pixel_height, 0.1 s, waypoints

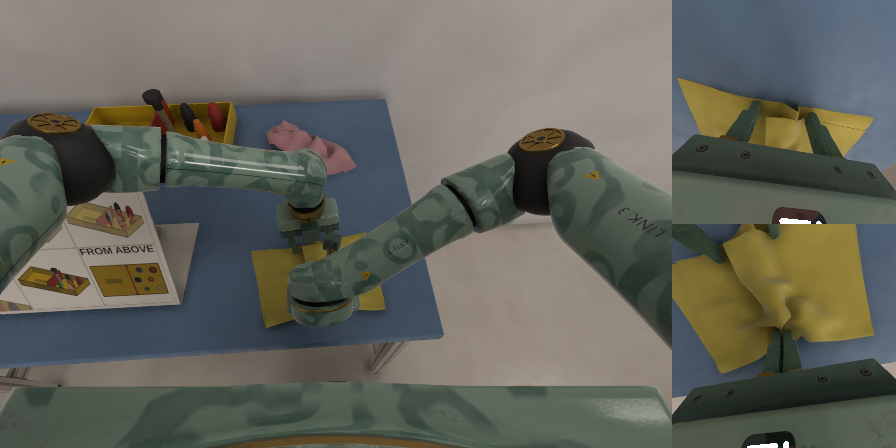R -22 568 192, -2 96 27, 100 0 6, 2. L -52 577 317, 1 100 -7, 98 0 17, 64. Base. Head 0 57. Camera 593, 0 84 54, 100 0 0

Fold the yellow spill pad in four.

R324299025500500500498 L311245013499500500500 B500500500 E502499
